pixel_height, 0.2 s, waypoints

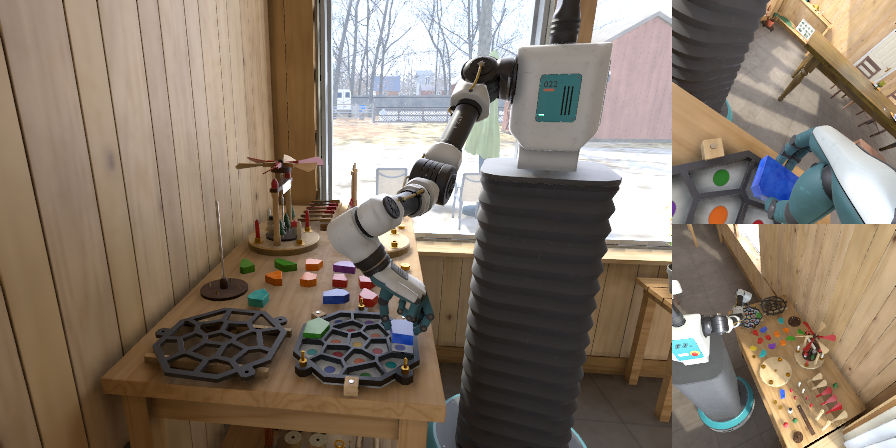R 133 431 737, 0 100 0, 99 0 -15, 39, tips 15 17 124, 24 71 126, 6 71 125, -11 43 56, -22 42 51. Base. Camera 489, 0 29 96, 100 0 0

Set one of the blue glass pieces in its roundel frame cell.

R403328048500500500485t500515497i499493498m500492498r500500500l501500500 B500500501
